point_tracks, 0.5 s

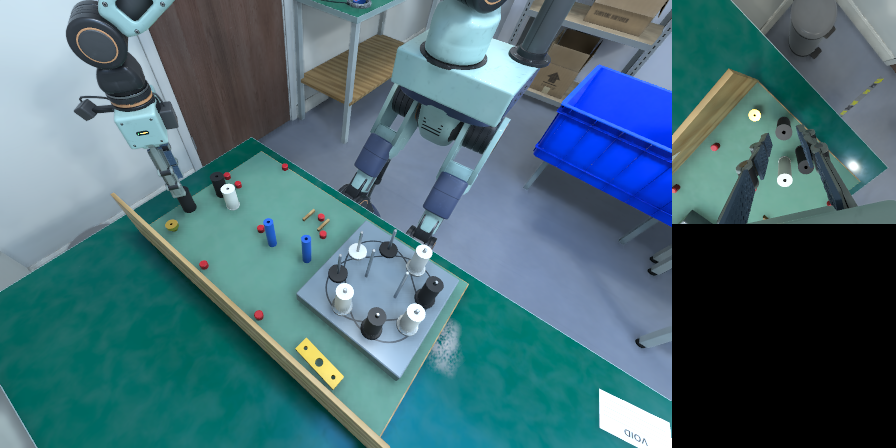R -341 -95 648, -5 59 80, -36 -76 54, 45. Base. Camera 589, 6 -59 -80
0: (149.2, 131.0, 0.551)
1: (175.3, 189.0, 0.630)
2: (172.9, 168.1, 0.665)
base: (0.000, 0.000, 0.000)

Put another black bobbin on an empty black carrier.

0: (156.5, 144.5, 0.576)
1: (180.6, 198.7, 0.655)
2: (177.9, 178.1, 0.690)
